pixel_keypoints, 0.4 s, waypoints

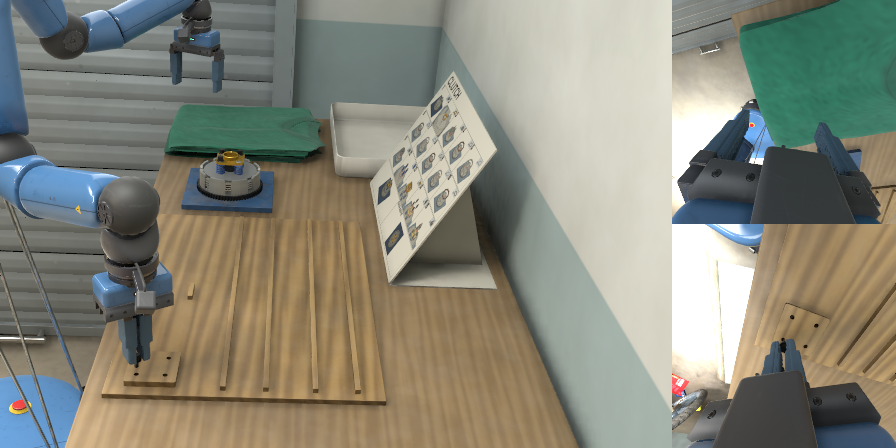R -277 175 1193, -7 89 46, 84 -20 51, 9. L -321 -327 1990, -7 89 46, 93 22 -28, 94. Base. Camera 777, 7 -89 -46

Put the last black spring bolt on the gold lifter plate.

R330471599328580596338573595 L361211500 B500500500
